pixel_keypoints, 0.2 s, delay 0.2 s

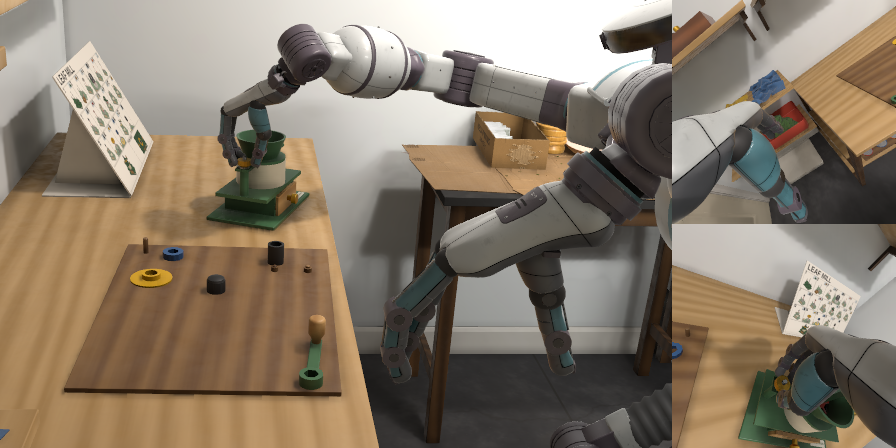R -183 -134 1727, -5 93 37, -88 -21 42, 19, tips 16 36 153, 35 77 155, 8 74 154. L 127 114 747, -5 93 37, 100 3 5, 119, tips 21 13 152, 30 -130 154, 6 -130 154. Base. Camera 665, 5 -93 -37

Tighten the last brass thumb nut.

R409312498421404496397397501t505492500i498509499m501512500 L659504499 B500500500
